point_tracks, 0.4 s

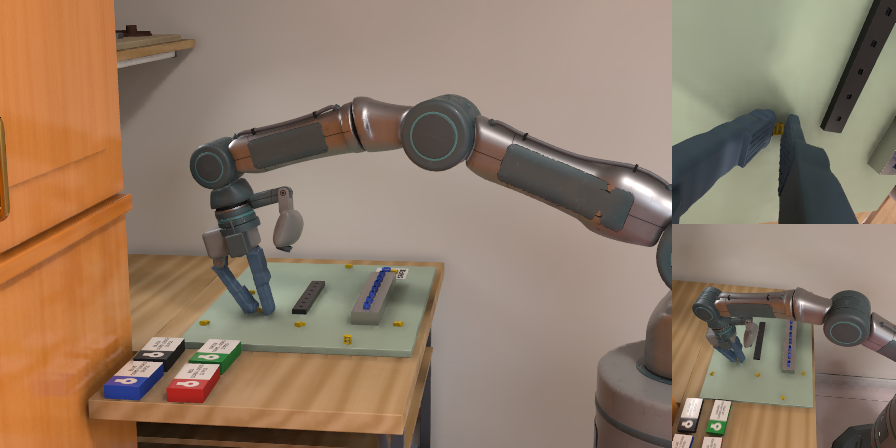R -118 136 1841, 28 95 16, 95 -25 -21, 10. Base. Camera 536, -1 -98 -21
0: (241.8, 237.0, 1.822)
1: (254.6, 308.1, 1.844)
2: (271.9, 303.8, 1.838)
base: (0.000, 0.000, 0.000)

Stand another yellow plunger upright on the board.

0: (251.6, 230.6, 1.816)
1: (251.3, 303.0, 1.843)
2: (277.4, 299.9, 1.834)
